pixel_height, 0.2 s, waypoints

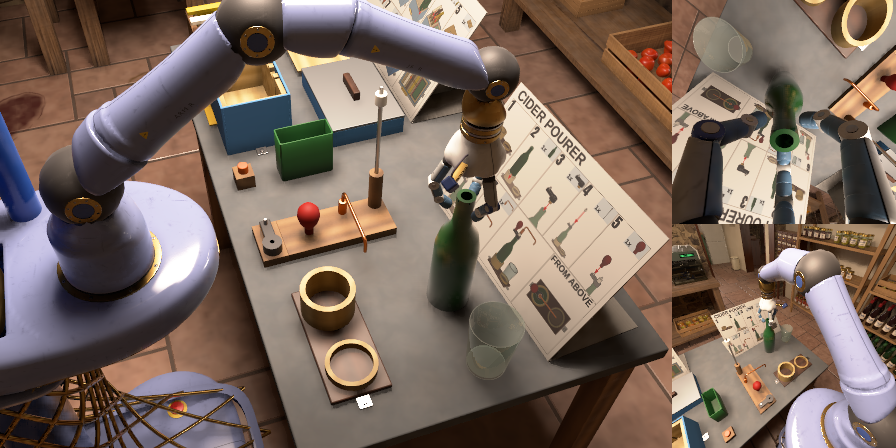R 211 848 807, 0 100 1, -47 -1 88, 42, tips 0 -30 145, 25 14 145, -25 14 145. Base. Camera 1107, 0 75 67, 100 0 0

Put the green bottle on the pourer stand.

R464204250500500500495t500502501i498499501m502499501 B500500500
